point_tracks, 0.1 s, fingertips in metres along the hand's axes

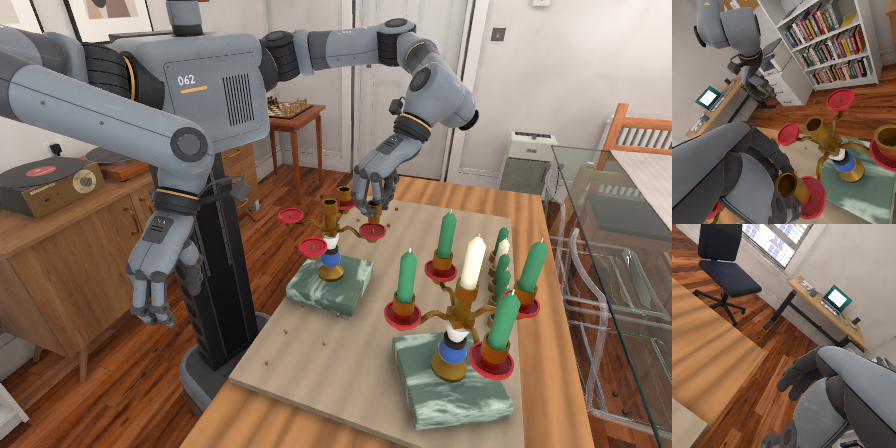R -238 118 551, 1 85 53, -34 50 -79, 49, tips 16 14 123, 27 80 125, 6 80 124, -13 40 67. L 73 -34 673, 3 86 52, 84 -30 45, 20, tips 17 -26 124, 25 -65 125, 6 -60 123, -14 -43 56. Base. Camera 567, -1 -85 -53
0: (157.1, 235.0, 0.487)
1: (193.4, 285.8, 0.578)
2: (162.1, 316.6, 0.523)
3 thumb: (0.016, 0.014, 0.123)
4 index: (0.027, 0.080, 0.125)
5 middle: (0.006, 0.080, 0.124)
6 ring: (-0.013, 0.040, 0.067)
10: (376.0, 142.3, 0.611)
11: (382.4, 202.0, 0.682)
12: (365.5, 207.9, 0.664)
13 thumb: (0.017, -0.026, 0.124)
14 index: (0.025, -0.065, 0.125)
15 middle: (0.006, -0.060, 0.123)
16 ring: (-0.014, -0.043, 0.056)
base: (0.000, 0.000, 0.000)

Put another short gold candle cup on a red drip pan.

0: (157.2, 234.8, 0.487)
1: (193.5, 285.6, 0.578)
2: (162.1, 316.4, 0.523)
3 thumb: (0.017, 0.014, 0.123)
5 middle: (0.006, 0.079, 0.125)
10: (374.4, 147.3, 0.613)
11: (377.8, 207.4, 0.681)
12: (367.2, 211.2, 0.669)
13 thumb: (0.019, -0.043, 0.120)
14 index: (0.024, -0.054, 0.121)
15 middle: (0.006, -0.056, 0.121)
16 ring: (-0.013, -0.043, 0.056)
